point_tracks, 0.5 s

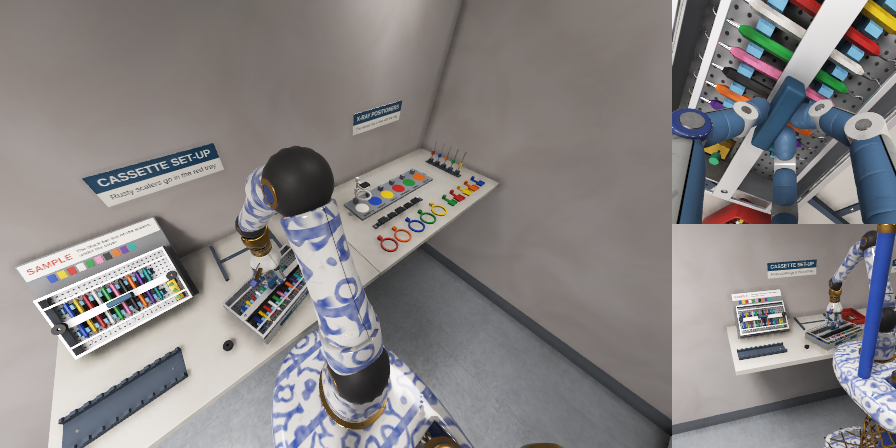R -207 182 749, 5 73 68, -83 -35 44, 14, tips 0 -20 146, 10 7 144, -10 7 143. Base. Camera 733, 0 -71 -71
0: (263.6, 254.8, 0.667)
1: (276.8, 279.8, 0.742)
2: (269.7, 275.2, 0.757)
3: (0.000, -0.020, 0.146)
4: (0.010, 0.007, 0.144)
5: (-0.010, 0.007, 0.143)
base: (0.000, 0.000, 0.000)

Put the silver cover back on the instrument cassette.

0: (264.0, 255.8, 0.670)
1: (275.6, 279.5, 0.748)
2: (271.3, 276.8, 0.757)
3: (0.000, -0.005, 0.139)
4: (0.012, -0.002, 0.142)
5: (-0.012, -0.002, 0.141)
